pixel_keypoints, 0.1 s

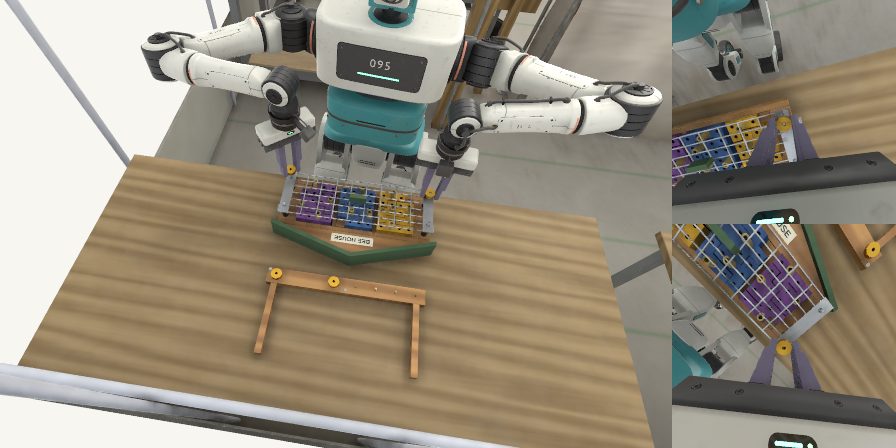R -119 -145 945, -4 50 86, -85 43 -29, 26. L 247 -82 947, -4 50 87, 97 23 -9, 25. Base. Camera 878, 4 -50 -87

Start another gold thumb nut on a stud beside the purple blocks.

R450367499458414496450418503 L606408501595456500589449502 B500500500
